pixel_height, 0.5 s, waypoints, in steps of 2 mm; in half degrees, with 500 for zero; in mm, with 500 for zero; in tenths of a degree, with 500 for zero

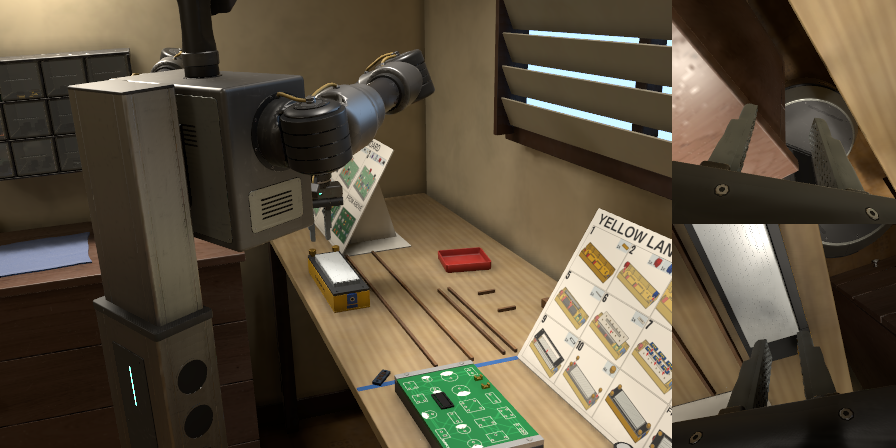R -67 537 1507, 0 100 0, -98 0 -18, 24. L -244 536 1673, 0 100 0, 85 0 -52, 47. Base. Camera 1415, -2 32 95, 100 6 0

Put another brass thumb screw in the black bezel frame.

R320234439500500500500 L253216440500500500500 B468504357
